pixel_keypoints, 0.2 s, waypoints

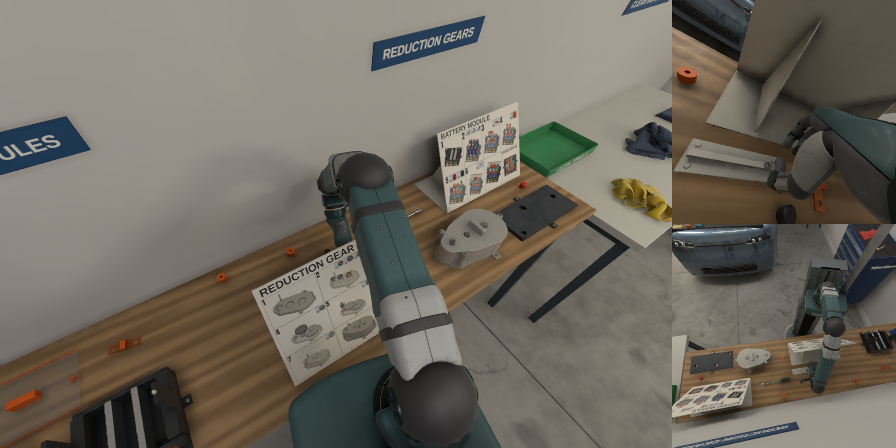R 35 97 963, 10 65 75, 12 74 -66, 10, tips 17 29 107, 18 65 108, 6 43 74. Base. Head -17 50. Camera 853, 0 -64 -76

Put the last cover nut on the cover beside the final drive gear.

R507512509509543505510551511t500500500i500500500m500500499 B500500500
